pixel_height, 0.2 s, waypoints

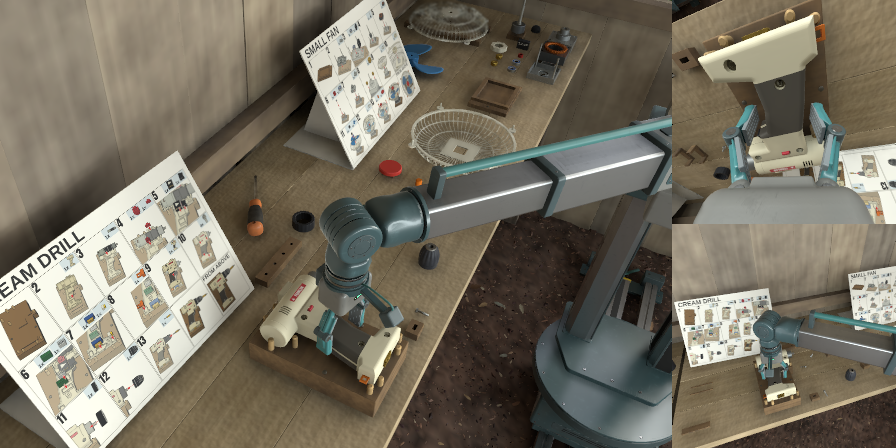R 49 832 654, -1 100 1, -66 0 -75, 67. Base. Camera 920, 3 67 74, 100 -5 0

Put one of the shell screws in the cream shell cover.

R340322111500500499500 B500500500
